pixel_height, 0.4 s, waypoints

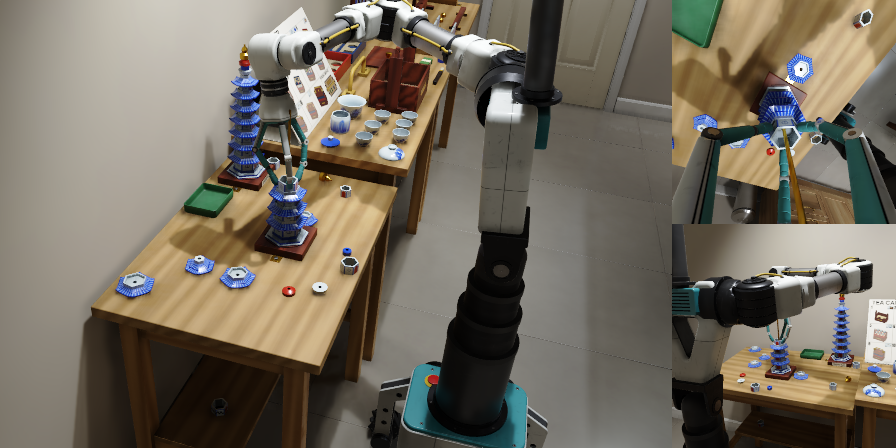R -62 804 1373, 16 97 -17, 94 -20 -27, 42, tips 0 -26 199, 24 15 199, -23 14 199. Base. Camera 979, 3 55 83, 100 -6 0

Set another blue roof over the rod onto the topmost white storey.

R285174188500500500505t500497500i501500500m498501500 B500500500
